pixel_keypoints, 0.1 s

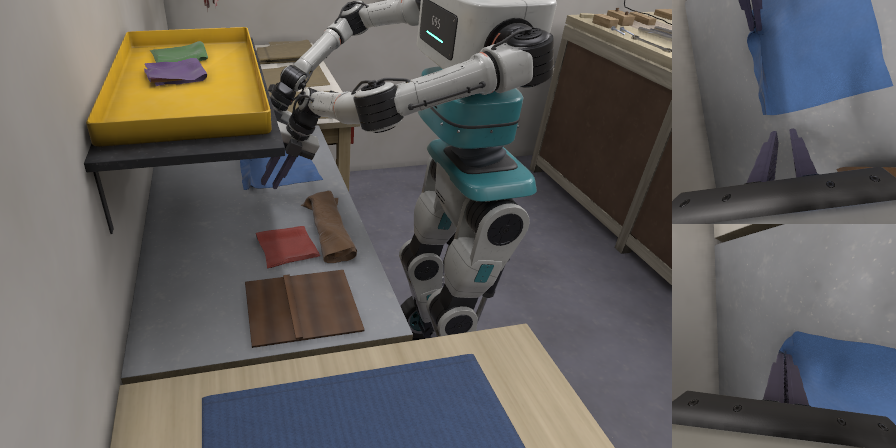R -265 -221 1622, -54 81 25, 80 39 47, 3. L -178 -115 1431, -48 71 52, 87 28 41, 22. Base. Camera 756, 1 -83 -56

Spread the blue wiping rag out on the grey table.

R433342500411390502416393499 L453384500442440501426431499 B500500500
